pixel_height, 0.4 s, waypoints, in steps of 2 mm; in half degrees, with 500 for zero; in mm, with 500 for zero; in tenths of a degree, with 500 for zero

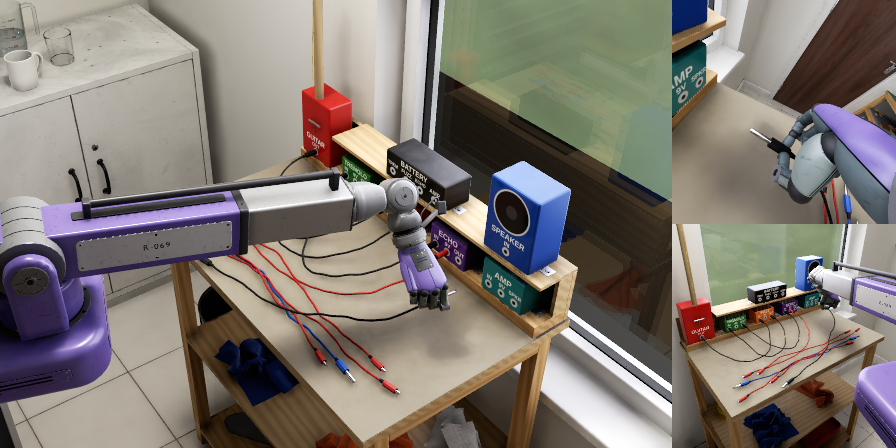R 183 1138 1236, 7 99 10, 40 6 -92, 0, tips 17 37 104, 19 58 104, 7 33 70, -8 29 64, -17 31 57. Base. Camera 2053, 0 61 80, 100 0 0

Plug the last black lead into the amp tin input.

R451305442503477498500t504523482i505478482m500500500r499500499l500500501 B500500500
